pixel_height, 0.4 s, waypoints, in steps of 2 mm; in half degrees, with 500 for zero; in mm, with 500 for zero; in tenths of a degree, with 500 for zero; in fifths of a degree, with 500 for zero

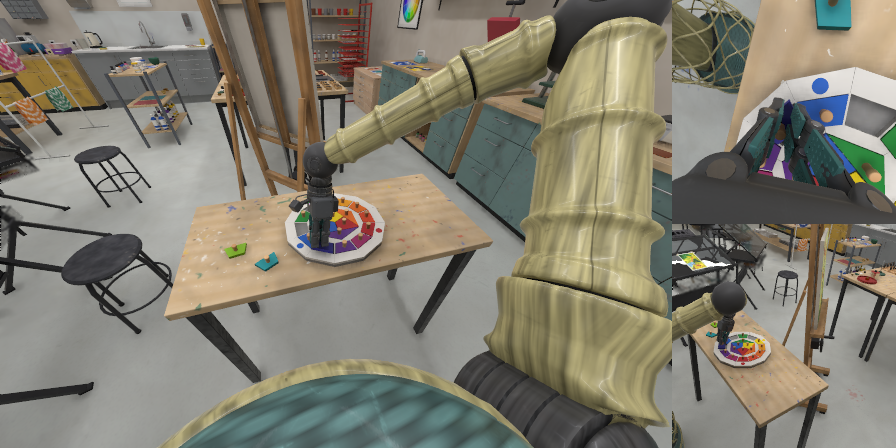R -50 486 454, -6 97 -23, -30 20 93, 13. Base. Head -21 43. Camera 1349, 0 68 73, 100 0 0

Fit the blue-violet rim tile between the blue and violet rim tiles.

R319238428502500499487 B500500500 E501500
